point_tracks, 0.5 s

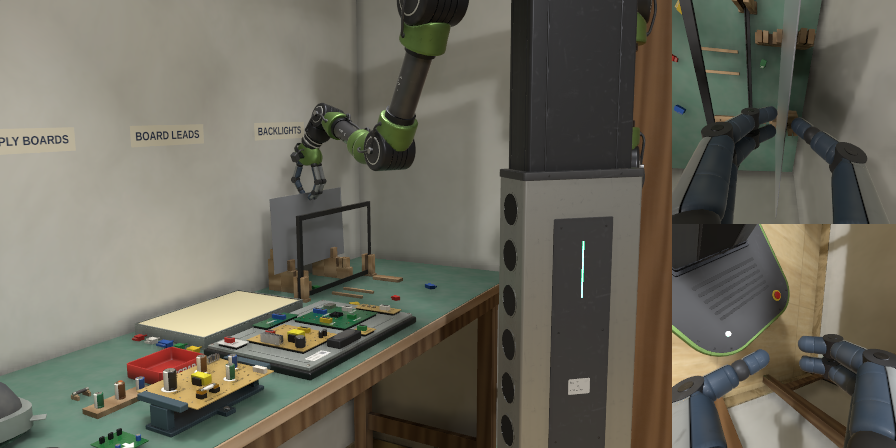R 582 402 1718, -65 74 14, -72 -67 18, 28, tips 0 -23 129, 12 22 131, -12 22 131. L -83 -89 2049, -1 99 17, -83 -10 55, 16, tips 0 17 146, 12 -16 146, -12 -16 147. Base. Camera 1267, -2 -99 -15
0: (602.6, 349.8, 1.701)
1: (576.1, 391.3, 1.713)
2: (561.0, 377.6, 1.722)
3: (0.000, -0.023, 0.129)
4: (0.012, 0.022, 0.131)
5: (-0.012, 0.022, 0.131)
10: (307.1, 152.4, 2.028)
11: (302.3, 192.5, 2.058)
12: (312.0, 193.4, 2.039)
13: (0.000, 0.017, 0.146)
14: (0.012, -0.016, 0.146)
15: (-0.012, -0.016, 0.147)
base: (0.000, 0.000, 0.000)

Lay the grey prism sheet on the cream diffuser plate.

0: (602.6, 349.8, 1.701)
1: (576.1, 391.3, 1.713)
2: (561.0, 377.5, 1.722)
10: (307.1, 152.4, 2.028)
11: (304.4, 192.7, 2.054)
12: (309.9, 193.2, 2.043)
13: (0.000, 0.007, 0.146)
14: (0.012, -0.008, 0.146)
15: (-0.012, -0.006, 0.147)
